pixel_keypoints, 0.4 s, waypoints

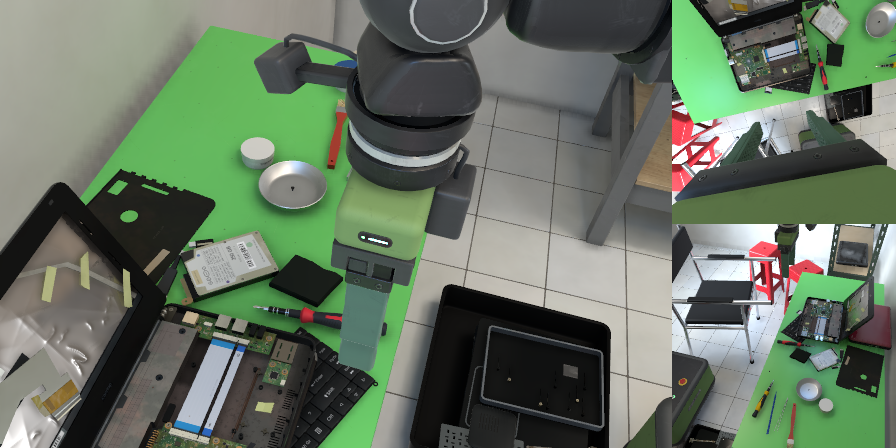R 26 57 517, -7 68 73, 27 -69 67, 76. Camera 674, 6 -68 -73

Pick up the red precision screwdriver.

R593213703516403699525343635
